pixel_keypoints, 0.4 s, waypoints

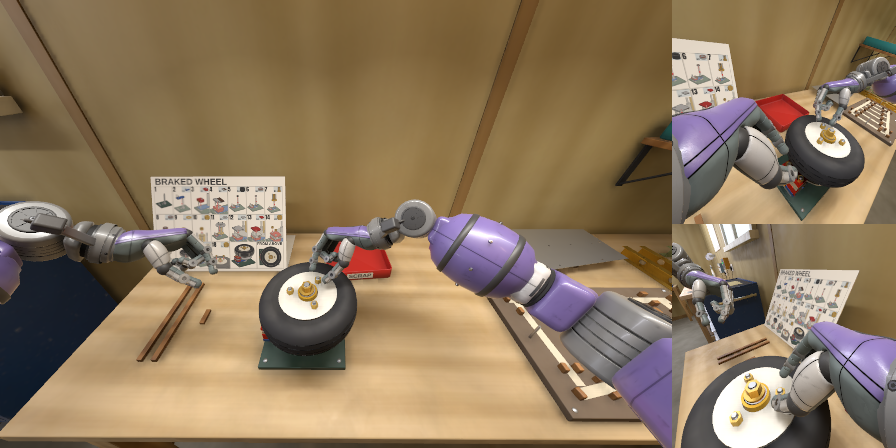R -35 100 477, -54 83 9, -66 -50 56, 14, tips 11 25 124, 15 65 126, 6 44 74, -10 40 66. L -247 94 416, 67 73 11, -43 51 -75, 9, tips 15 -30 125, 15 -64 125, 6 -44 74, -10 -40 66. Base. Head 0 34. Camera 1358, 0 -83 -56

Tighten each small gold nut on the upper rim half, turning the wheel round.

R493483410487567490476558473t503503500i499500500m500500500r500500500 L318504500359584495375565505t500501500i500500500m500500500r500500500 B500500500
